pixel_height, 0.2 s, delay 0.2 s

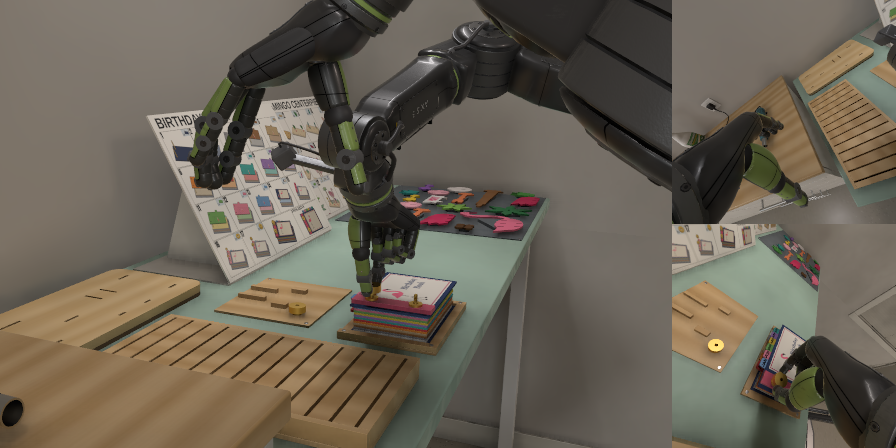R 53 282 873, -1 100 0, 44 1 90, 9, tips 14 30 124, 15 63 125, 7 45 63, -11 43 56, -22 42 51. L -38 92 557, 0 100 0, 96 0 -29, 96, tips 15 12 123, 21 -106 124, 4 -106 125, -13 -107 122, -28 -104 102. Base. Camera 331, 0 23 97, 100 -2 0

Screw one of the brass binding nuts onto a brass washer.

R371281049500605499491t502511497i501490497m500500500r500500500l500500500 L286175240500500500500 B500500500
